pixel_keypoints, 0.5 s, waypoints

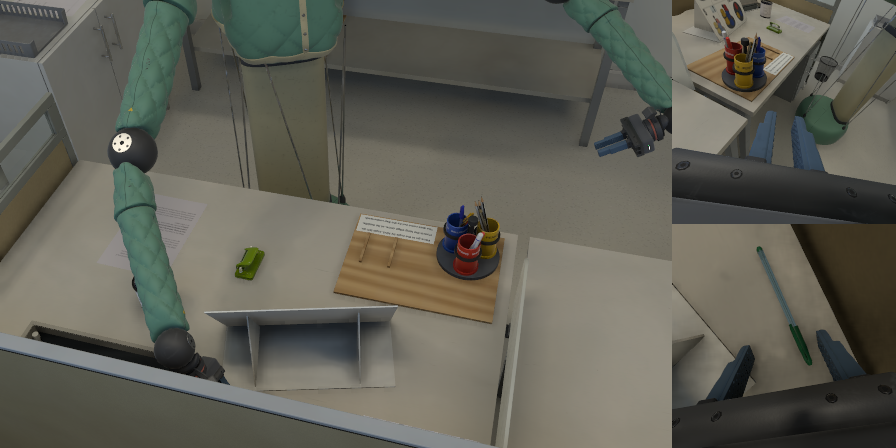R -270 431 1677, 40 76 51, -48 64 -60, 73. L 710 -202 1928, -90 34 26, -7 -72 69, 19. Base. Camera 1519, -3 -69 -72

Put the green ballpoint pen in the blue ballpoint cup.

R359724500386769487382779513 L807361500 B500500500
